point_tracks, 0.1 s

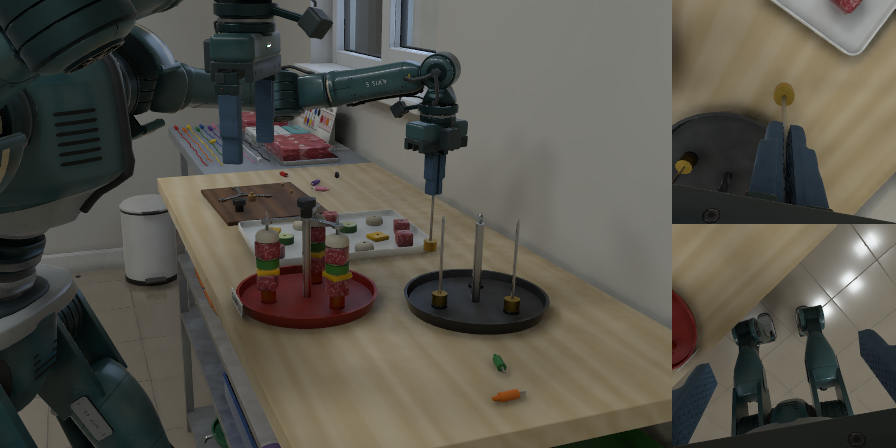R -97 -93 851, 0 95 30, -19 29 -94, 110. L 176 -66 1360, -2 95 31, 80 -17 57, 4. Base. Camera 499, 0 -95 -30
0: (245.8, 31.6, 0.815)
1: (265.2, 130.8, 0.912)
2: (230.3, 152.7, 0.790)
10: (436.5, 120.6, 1.323)
11: (437.4, 185.7, 1.366)
12: (427.8, 187.6, 1.353)
base: (0.000, 0.000, 0.000)

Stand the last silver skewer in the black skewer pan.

0: (245.8, 31.7, 0.815)
1: (265.1, 130.9, 0.912)
2: (230.3, 152.8, 0.790)
10: (464.6, 126.2, 1.282)
11: (463.9, 193.1, 1.325)
12: (456.6, 195.1, 1.312)
